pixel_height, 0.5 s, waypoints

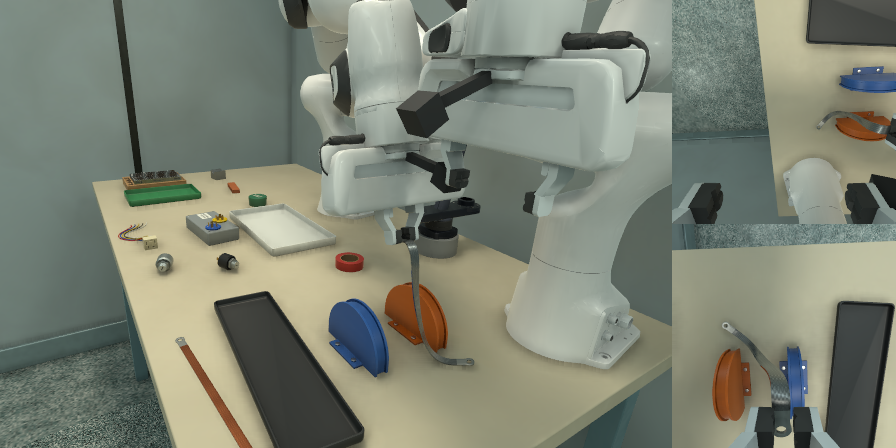R 90 194 510, 14 96 -24, -87 0 -49, 12. L 148 96 382, 0 100 0, -48 0 88, 80. Camera 404, 1 34 94, 100 -3 0

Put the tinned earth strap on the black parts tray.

R319225235507505504496 L494185308500500500500
